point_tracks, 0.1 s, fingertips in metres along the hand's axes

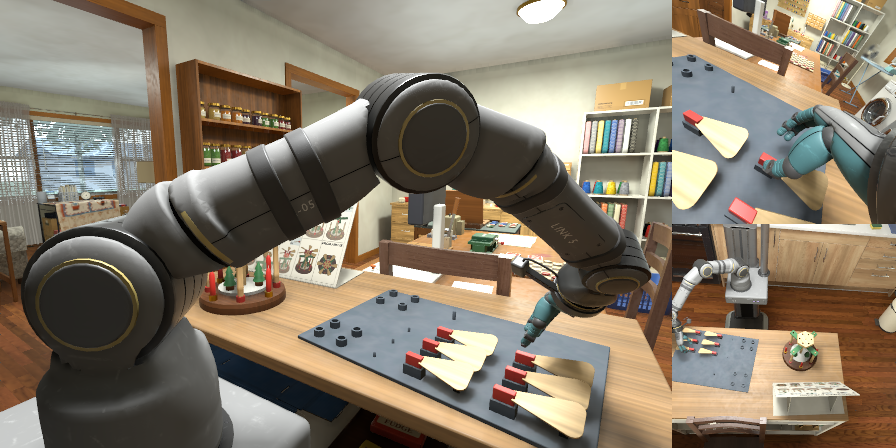R 323 184 570, -32 85 41, 64 -12 75, 40, tips 13 15 104, 20 66 105, 5 69 105. Base. Camera 1190, 0 -99 -16
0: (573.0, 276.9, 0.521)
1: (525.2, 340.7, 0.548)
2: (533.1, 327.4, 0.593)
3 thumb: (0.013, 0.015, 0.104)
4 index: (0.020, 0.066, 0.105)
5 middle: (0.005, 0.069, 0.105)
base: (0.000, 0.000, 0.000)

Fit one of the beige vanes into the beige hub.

0: (572.8, 279.4, 0.521)
1: (526.2, 341.7, 0.553)
2: (532.4, 331.0, 0.589)
3 thumb: (0.013, 0.019, 0.104)
4 index: (0.020, 0.058, 0.105)
5 middle: (0.005, 0.058, 0.105)
